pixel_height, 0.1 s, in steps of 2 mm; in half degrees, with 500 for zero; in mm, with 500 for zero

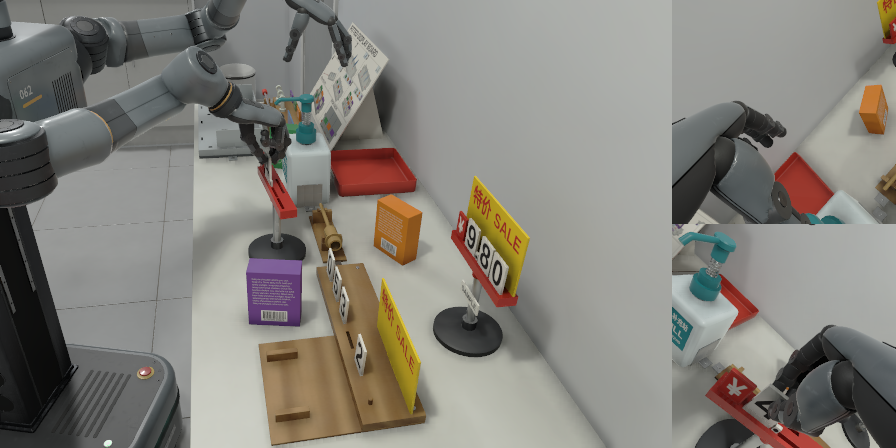R -114 473 1002, 12 99 7, 90 -14 40, 4, tips 17 37 124, 24 58 125, 6 56 125, -14 43 56. L -28 333 1190, 0 100 0, -100 0 5, 96, tips 17 13 122, 29 -106 123, 6 -107 125, -18 -107 121. Camera 1483, 2 53 85, 100 -4 0

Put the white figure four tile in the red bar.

R272146518499502501514t500493500i501507500m500508500r500499504 L315056575
